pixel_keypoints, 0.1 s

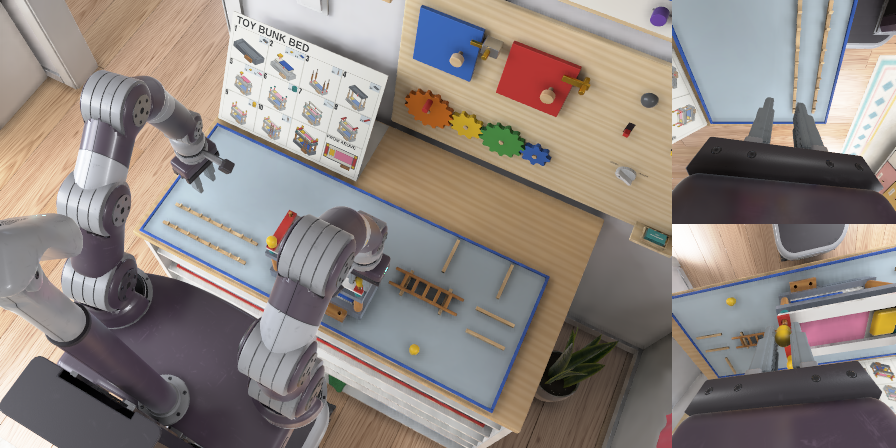R 51 113 1340, 0 44 90, -88 -43 21, 22. L -304 -100 1512, 0 43 90, -62 71 -34, 30. Base. Camera 2188, -1 -43 -90

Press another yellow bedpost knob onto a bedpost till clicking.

R525547500530586501517576499 L357393500 B500500500
